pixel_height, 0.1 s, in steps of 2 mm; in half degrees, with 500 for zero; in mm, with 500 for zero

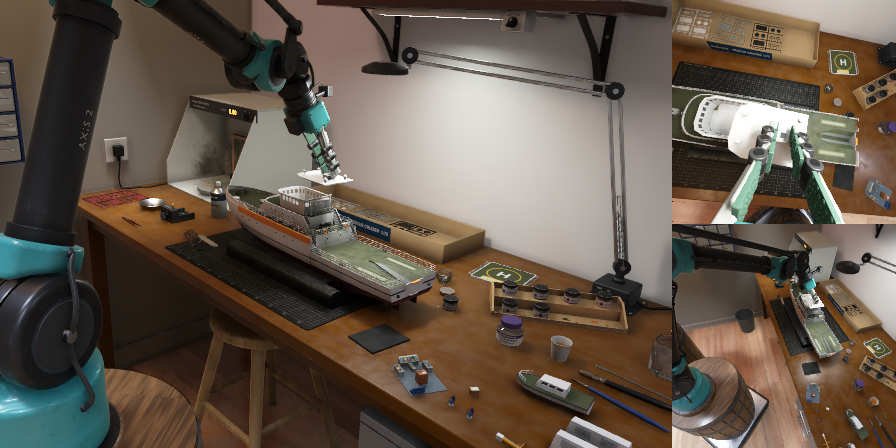R -1 304 1269, 37 87 31, 65 -1 -76, 18. Camera 1280, 2 32 95, 100 -5 0

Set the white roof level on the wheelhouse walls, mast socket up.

R318164485501497501496
